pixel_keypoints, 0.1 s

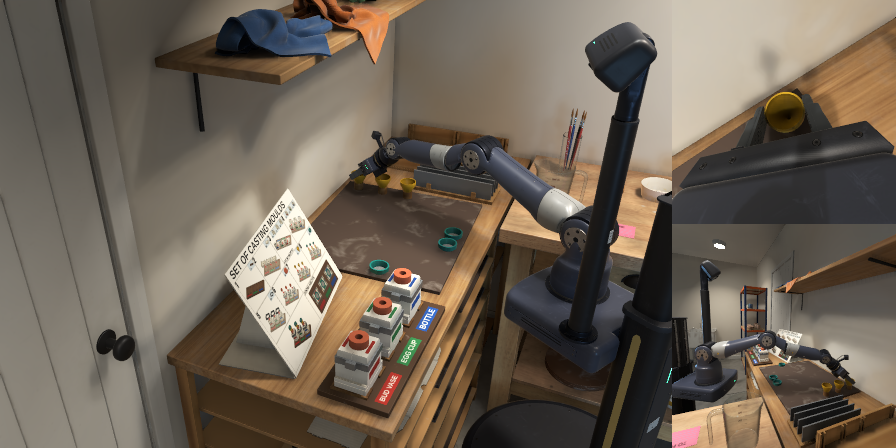R 80 -178 2266, -56 30 78, 68 -37 63, 52. Base. Camera 1050, -1 -87 -50

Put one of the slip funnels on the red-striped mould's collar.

R542400497516424499527415496
